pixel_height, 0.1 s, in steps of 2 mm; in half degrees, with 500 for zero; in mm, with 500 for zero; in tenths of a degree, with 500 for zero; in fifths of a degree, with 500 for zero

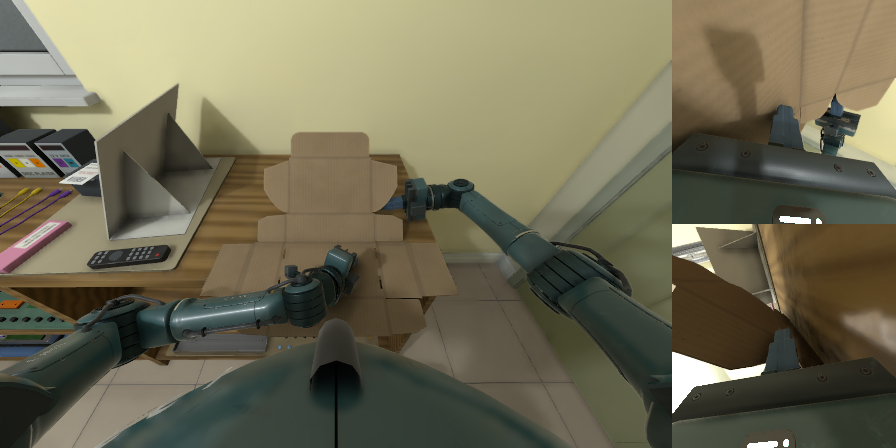R 119 401 473, -98 20 1, 20 98 -1, 0. L 39 447 320, 42 52 75, 29 -85 43, 0. Base. Head 0 45. Camera 1262, 0 71 71, 100 0 0

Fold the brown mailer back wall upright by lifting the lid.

R380203442500487502500 L351264401496500502500 B500500500
